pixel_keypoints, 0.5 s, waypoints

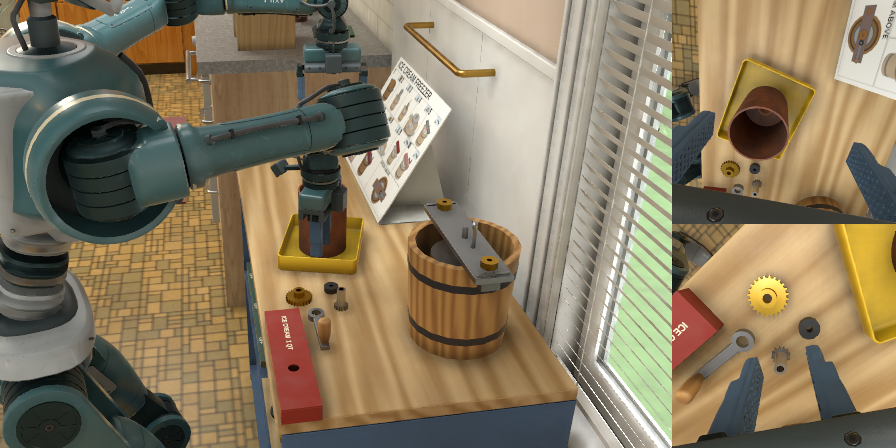R -28 36 1370, -1 89 46, 28 -44 85, 37. L -9 -243 1538, -1 89 46, 100 -3 8, 110. Base. Camera 786, 1 -89 -46

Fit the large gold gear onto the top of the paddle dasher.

R462483521462582519463559520 L495234500 B500500500
